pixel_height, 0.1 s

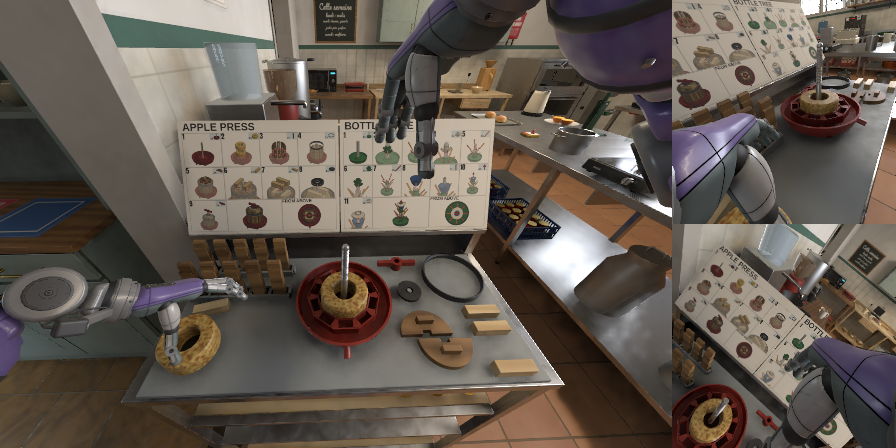R 81 96 276, 0 100 0, -21 0 98, 96, tips 15 -12 123, 21 106 124, 4 106 125, -13 107 122. L -234 418 219, 42 88 -20, -55 7 -83, 96, tips 15 24 116, 21 -118 117, 4 -118 118, -13 -119 115. Base. Head -12 38. Camera 517, 0 61 79, 100 0 0

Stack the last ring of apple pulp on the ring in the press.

R401147421 L189330090500513501500t500500500i500499500m499500499r499500499 B500500500 E500500
